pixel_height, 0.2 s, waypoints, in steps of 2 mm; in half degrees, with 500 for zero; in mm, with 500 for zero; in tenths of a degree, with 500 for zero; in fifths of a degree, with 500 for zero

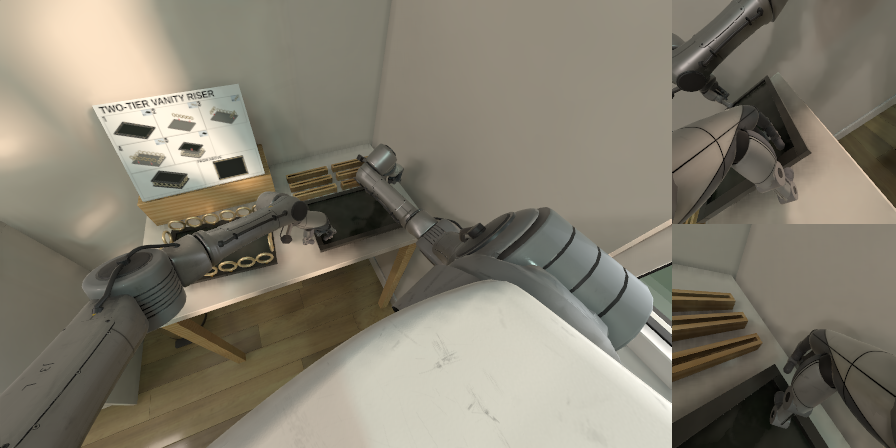R 205 693 724, 0 100 0, 66 0 75, 18, tips 16 26 122, 18 75 123, 7 47 80, -10 44 71. L -57 694 456, 0 100 0, -94 0 -35, 18, tips 16 -26 122, 18 -74 123, 7 -47 80, -11 -44 72. Base. Head -38 52. Camera 1622, 0 80 61, 100 0 0

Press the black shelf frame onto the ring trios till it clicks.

R385186460500500500501t500500500i500500500m500500500r500500500 L318241461500500500499t500500500i500500500m500500500r500500500
